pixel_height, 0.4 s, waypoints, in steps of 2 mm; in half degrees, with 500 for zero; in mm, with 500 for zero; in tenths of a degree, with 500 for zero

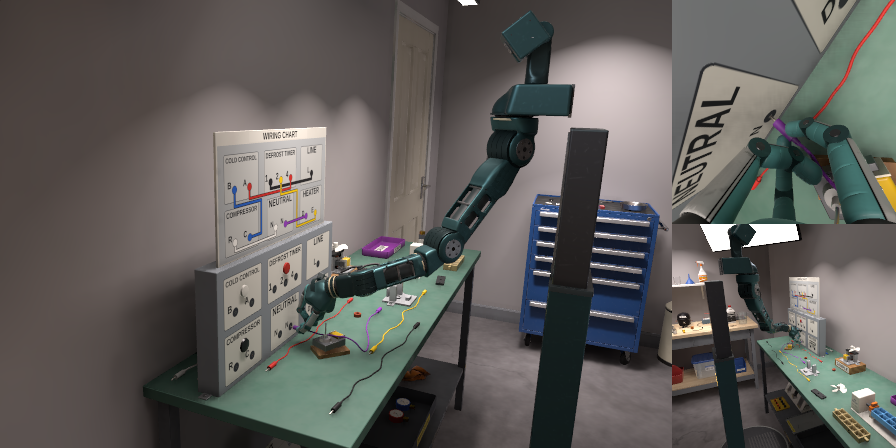R -85 600 1381, -49 84 20, 78 54 -32, 19, tips 0 30 107, 10 5 149, -11 7 150. Base. Camera 1504, 1 21 98, 100 -3 0

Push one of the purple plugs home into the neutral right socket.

R297324452501501501498t500500499i481489486m520488487 B500500500
